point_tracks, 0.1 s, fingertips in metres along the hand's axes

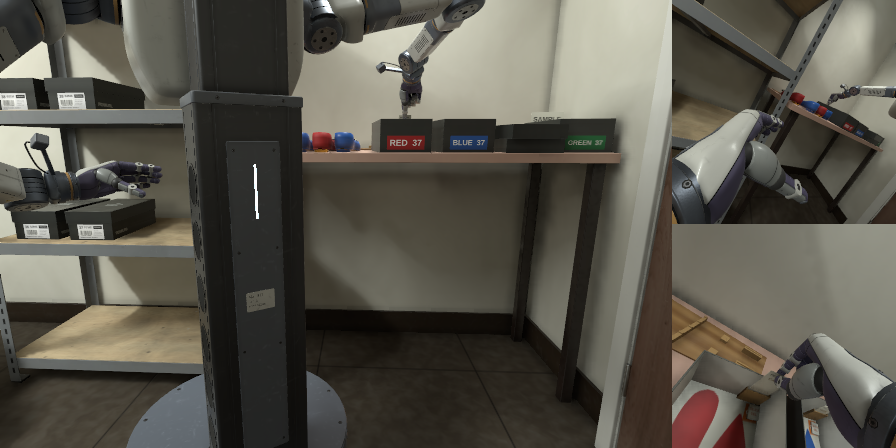R 248 -392 1375, 4 88 47, 14 -47 87, 0, tips 15 41 124, 16 52 126, 6 45 63, -10 42 56, -22 41 51. L -425 -96 866, 95 19 23, 10 53 -84, 96, tips 15 12 123, 21 -106 124, 4 -106 125, -13 -107 122, -28 -104 102. Base. Camera 854, 0 -98 -21
0: (405.6, 78.6, 1.319)
1: (404.0, 114.5, 1.366)
2: (403.9, 113.3, 1.383)
3 thumb: (0.015, 0.041, 0.124)
4 index: (0.016, 0.052, 0.126)
5 middle: (0.006, 0.045, 0.063)
6 ring: (-0.010, 0.042, 0.056)
7 little: (-0.022, 0.041, 0.051)
10: (88.9, 168.8, 0.838)
11: (139.0, 192.3, 0.817)
12: (154.9, 170.0, 0.915)
13 thumb: (0.015, 0.012, 0.123)
14 index: (0.021, -0.106, 0.124)
15 middle: (0.004, -0.106, 0.125)
16 ring: (-0.013, -0.107, 0.122)
17 little: (-0.028, -0.104, 0.102)
base: (0.000, 0.000, 0.000)

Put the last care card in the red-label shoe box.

0: (405.5, 81.6, 1.321)
1: (403.9, 117.4, 1.368)
2: (403.8, 116.2, 1.386)
3 thumb: (0.016, 0.049, 0.121)
4 index: (0.017, 0.044, 0.123)
6 ring: (-0.011, 0.042, 0.056)
7 little: (-0.021, 0.041, 0.051)
